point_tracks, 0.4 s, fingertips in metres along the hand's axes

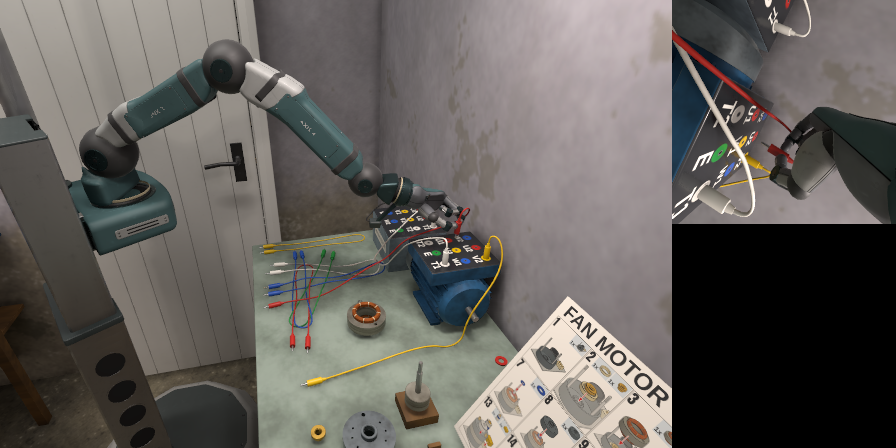R 277 5 873, 68 63 -37, 68 -35 65, 1, tips 18 35 107, 18 57 108, 7 45 63. Base. Camera 657, -3 -87 -49
0: (419.2, 192.5, 0.918)
1: (458.2, 227.0, 0.867)
2: (462.6, 223.7, 0.880)
3 thumb: (0.018, 0.035, 0.107)
4 index: (0.018, 0.057, 0.108)
5 middle: (0.007, 0.045, 0.063)
base: (0.000, 0.000, 0.000)

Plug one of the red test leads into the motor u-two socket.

0: (433.1, 194.3, 0.923)
1: (475.2, 226.1, 0.871)
2: (479.4, 221.8, 0.883)
3 thumb: (0.019, 0.047, 0.100)
4 index: (0.020, 0.046, 0.101)
5 middle: (0.007, 0.044, 0.063)
